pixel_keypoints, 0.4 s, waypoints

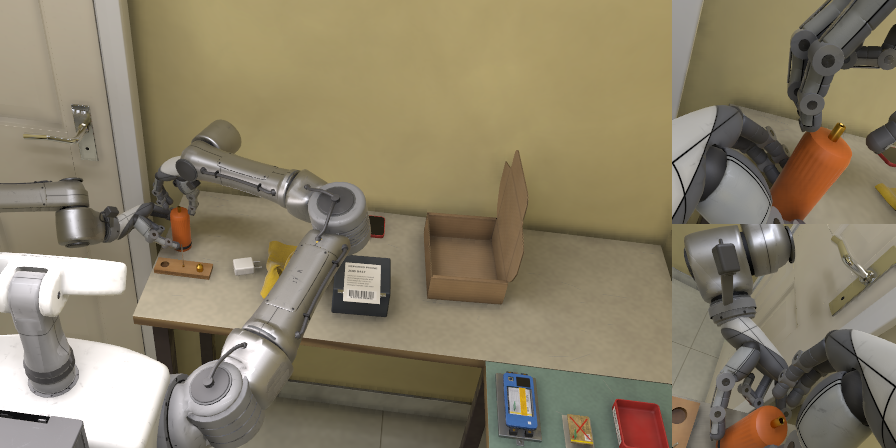R -346 -40 1731, -3 72 70, -89 -33 30, 44, tips 13 20 134, 26 79 135, 7 81 136, -11 47 61. L -359 25 1792, 83 47 31, -9 65 -76, 43, tips 14 -21 134, 27 -81 136, 7 -80 136, -11 -47 61. Base. Camera 1241, 6 -76 -65

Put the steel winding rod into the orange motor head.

R329414472358473482324454485t498490500i499513500m499512500r500497509 L295478500338532498346499502t499504500i499496500m500494500r500503510 B500500500
